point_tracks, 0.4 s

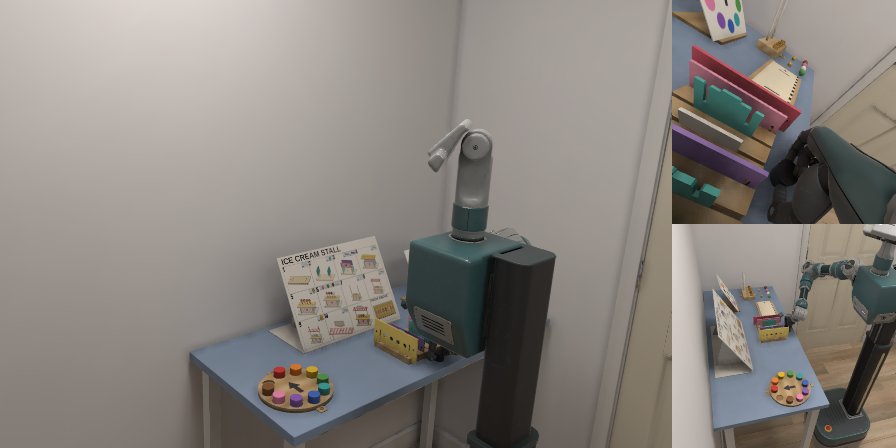R 314 406 1875, -8 92 38, 80 -17 57, 17, tips 17 24 107, 17 68 108, 6 43 74, -10 40 66, -21 39 59. Base. Camera 910, 4 -96 -28
0: (444.1, 322.9, 1.830)
1: (434.1, 358.7, 1.865)
2: (442.7, 355.1, 1.886)
3: (0.017, 0.024, 0.107)
4: (0.017, 0.068, 0.108)
5: (0.006, 0.043, 0.074)
6: (-0.010, 0.040, 0.066)
7: (-0.021, 0.039, 0.059)
base: (0.000, 0.000, 0.000)

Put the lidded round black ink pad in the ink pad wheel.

0: (444.8, 313.9, 1.823)
1: (436.6, 349.4, 1.861)
2: (441.3, 347.3, 1.874)
3: (0.017, 0.031, 0.104)
4: (0.018, 0.059, 0.105)
5: (0.007, 0.044, 0.068)
6: (-0.010, 0.040, 0.061)
7: (-0.020, 0.040, 0.056)
